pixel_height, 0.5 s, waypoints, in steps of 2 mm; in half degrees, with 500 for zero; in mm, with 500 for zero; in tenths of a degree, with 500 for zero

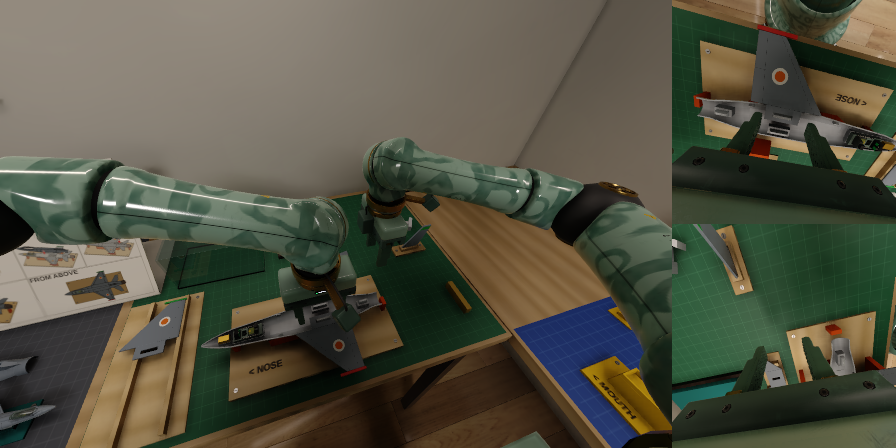R 88 396 339, 0 100 0, 26 0 -96, 49. L -29 410 207, 0 100 1, -96 0 -27, 60. Base. Camera 1288, 0 68 73, 100 0 0

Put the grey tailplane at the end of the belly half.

R330250438500499500500 L246313454500500500500 B500500500
